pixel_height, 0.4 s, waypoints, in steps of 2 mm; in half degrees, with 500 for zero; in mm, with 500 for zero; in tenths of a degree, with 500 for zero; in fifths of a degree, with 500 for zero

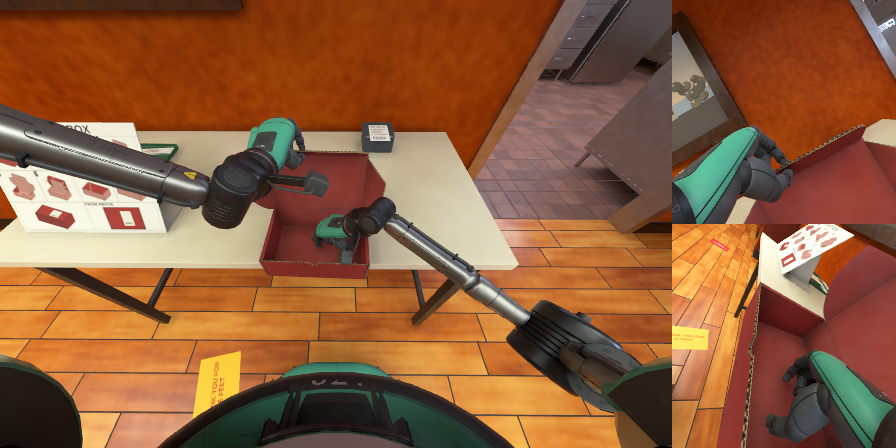R -17 531 325, 0 100 1, -88 0 48, 33, tips 15 14 124, 15 80 125, 6 43 74, -10 41 66, -21 39 59. L -72 268 391, 20 75 63, -2 65 -76, 0, tips 16 -42 122, 16 -60 125, 7 -45 63, -10 -43 56, -22 -42 51. Base. Head 0 48. Camera 1348, 0 79 62, 100 0 0

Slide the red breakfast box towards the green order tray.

R330252402499500500503t501498501i500501501m500501501l499500499 L272140560470503507521t499521502i500485500m500502506r500502505l500502505 B500500500
